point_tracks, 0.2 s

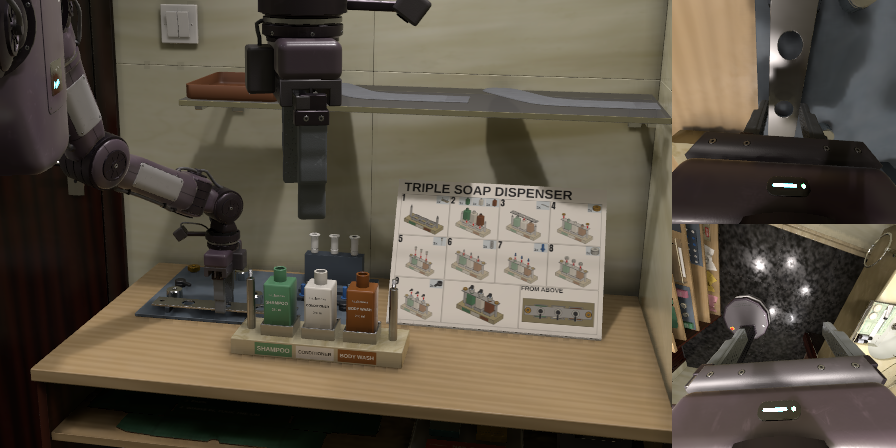R -27 -32 780, -1 96 28, 15 28 -95, 110. L -228 160 1938, -1 96 28, 19 -27 94, 44. Base. Camera 721, 1 -96 -28
0: (301.7, 35.4, 0.747)
1: (293.4, 166.4, 0.841)
2: (311.5, 203.9, 0.718)
10: (222.2, 245.5, 1.904)
11: (228.1, 296.0, 1.968)
12: (218.7, 307.0, 1.908)
base: (0.000, 0.000, 0.000)

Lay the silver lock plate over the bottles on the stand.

0: (301.7, 35.5, 0.746)
1: (293.6, 166.3, 0.841)
2: (311.6, 204.0, 0.718)
10: (222.6, 244.9, 1.904)
11: (228.2, 295.9, 1.965)
12: (219.6, 305.8, 1.911)
